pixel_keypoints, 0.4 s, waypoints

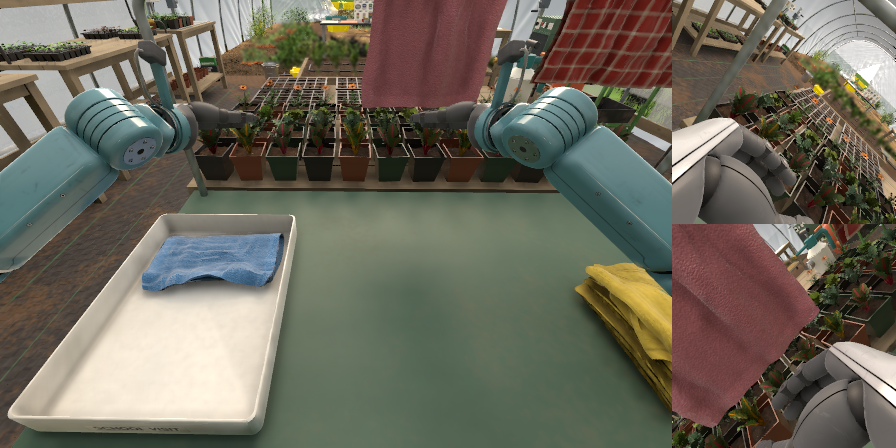R 159 -192 517, -77 -21 60, 64 -26 72, 32, tips 15 23 124, 21 70 126, 4 71 125. L -170 -191 515, 76 -22 61, 65 26 -72, 32, tips 15 -23 125, 21 -70 125, 4 -71 125. Base. Head 0 40. Camera 453, 0 -77 -64

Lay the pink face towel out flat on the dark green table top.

R659339499t500500500i500500500m500500500 L332340500412340496399341504t500500500i500500500m500500500 B516396502
